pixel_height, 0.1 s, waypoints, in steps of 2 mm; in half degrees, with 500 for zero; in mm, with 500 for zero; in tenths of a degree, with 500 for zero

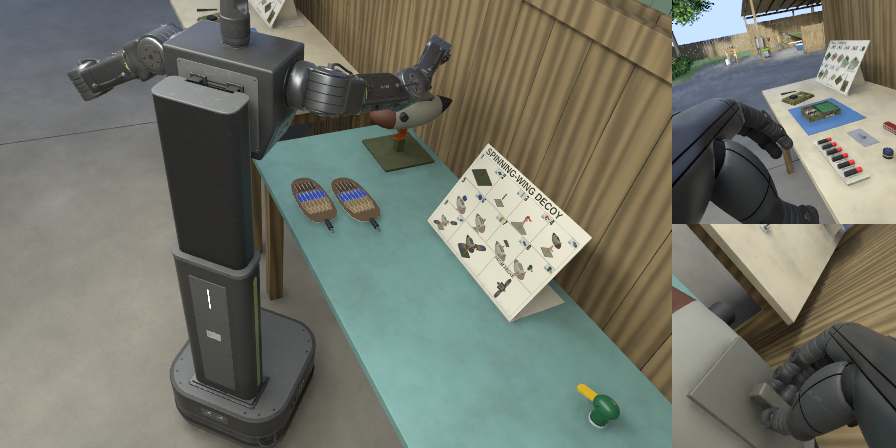R 340 842 1623, 16 99 -1, -38 7 92, 11, tips 11 25 105, 19 48 106, 5 49 105, -8 36 47, -18 35 43. L -409 802 1737, 41 79 46, 41 29 -86, 50, tips 12 -7 104, 20 -70 105, 6 -70 105, -8 -34 55, -18 -33 50. Base. Camera 1888, 5 67 74, 100 -8 0

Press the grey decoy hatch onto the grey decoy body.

R417085531500500501516t501494499i500513499m500509500r500499503l501499502 L198047543500499500499t500500500i500500500r500500500l500500499 B500500501
